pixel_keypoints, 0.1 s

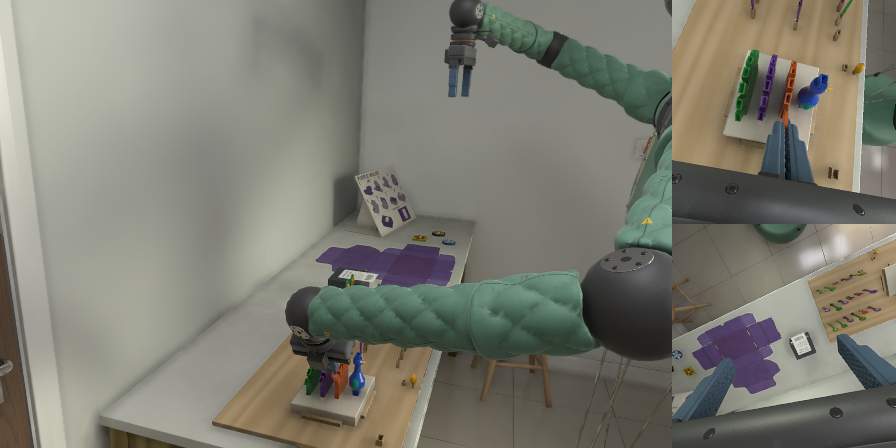R 341 -364 1453, -3 96 27, -49 22 -84, 110. L -9 283 1050, 16 64 75, 95 10 -29, 2. Camera 688, 3 -96 -26

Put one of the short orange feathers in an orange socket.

R625235500628303500614303500 L484667500504712498485707503
